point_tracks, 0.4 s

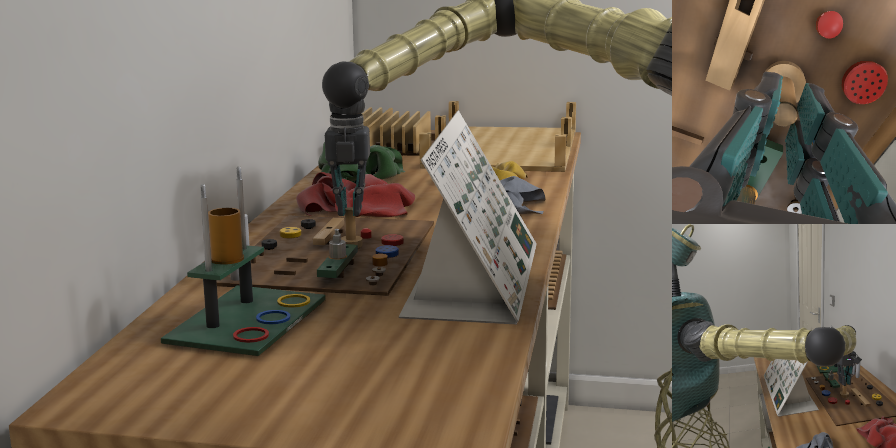R 27 -39 2131, 4 96 28, 99 0 -13, 16. Base. Camera 643, -4 -96 -27
0: (346.5, 141.8, 2.098)
1: (339.5, 202.9, 2.133)
2: (358.0, 202.8, 2.129)
base: (0.000, 0.000, 0.000)

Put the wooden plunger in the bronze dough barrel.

0: (343.3, 120.9, 2.079)
1: (338.1, 183.0, 2.113)
2: (353.1, 182.7, 2.111)
